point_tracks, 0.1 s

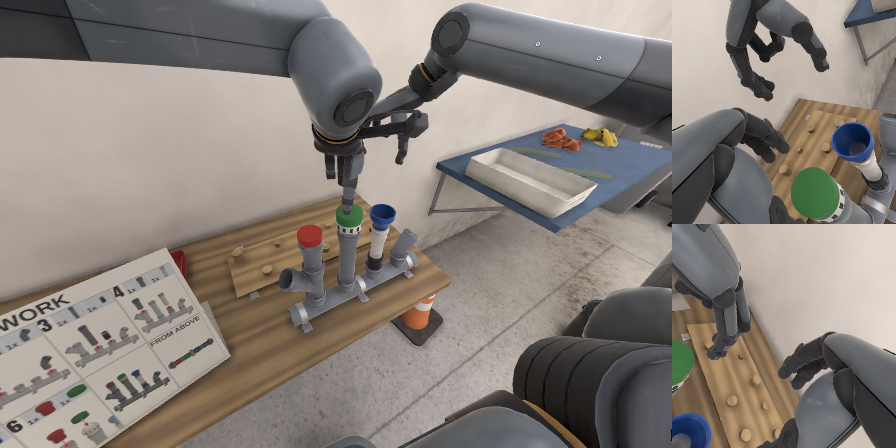R 96 -153 501, 0 75 66, -89 -30 35, 70, tips 17 3 123, 28 90 125, 6 90 125, -13 40 67. L 21 -61 431, 1 76 65, -3 65 -76, 75, tips 16 -2 123, 28 -92 125, 6 -94 125, -13 -40 63. Base. Head -19 41. Camera 614, 0 -75 -66
0: (387.0, 90.5, 0.422)
1: (399.4, 157.0, 0.486)
2: (359.8, 148.9, 0.517)
3: (0.017, 0.003, 0.123)
4: (0.028, 0.090, 0.125)
5: (0.006, 0.090, 0.125)
6: (-0.013, 0.040, 0.067)
10: (348.4, 124.4, 0.353)
11: (346.6, 205.8, 0.395)
12: (346.0, 178.0, 0.467)
13: (0.016, -0.002, 0.123)
14: (0.028, -0.092, 0.125)
15: (0.006, -0.094, 0.125)
16: (-0.013, -0.040, 0.063)
base: (0.000, 0.000, 0.000)
head: (-0.338, 0.723)

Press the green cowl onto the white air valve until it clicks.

0: (386.6, 90.6, 0.422)
1: (399.0, 157.0, 0.485)
2: (359.6, 149.0, 0.517)
5: (0.006, 0.091, 0.125)
6: (-0.013, 0.040, 0.066)
10: (331.1, 100.5, 0.321)
11: (330.6, 190.9, 0.366)
12: (332.5, 164.4, 0.434)
13: (0.017, -0.003, 0.123)
14: (0.027, -0.090, 0.125)
15: (0.006, -0.090, 0.125)
16: (-0.013, -0.040, 0.066)
